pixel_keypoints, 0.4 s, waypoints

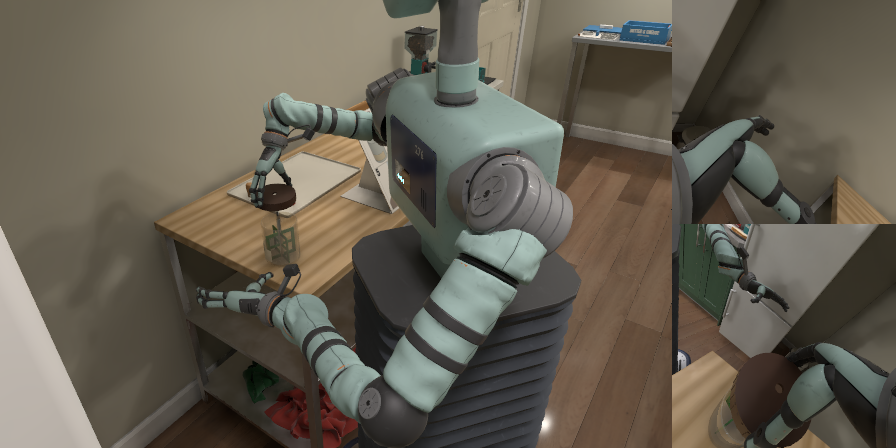R -151 -71 1247, 17 88 43, -61 44 -66, 81, tips 13 -16 100, 18 92 103, 4 91 105. L -207 116 1040, -32 -36 87, 94 -20 26, 81, tips 13 32 89, 18 -110 90, 3 -111 91. Base. Camera 779, -4 -85 -53

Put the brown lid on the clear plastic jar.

R410397469436455473409483468t499508502i499490503m501491501 L408627500422575500373591500t500500500i500500501m500501501 B488488462
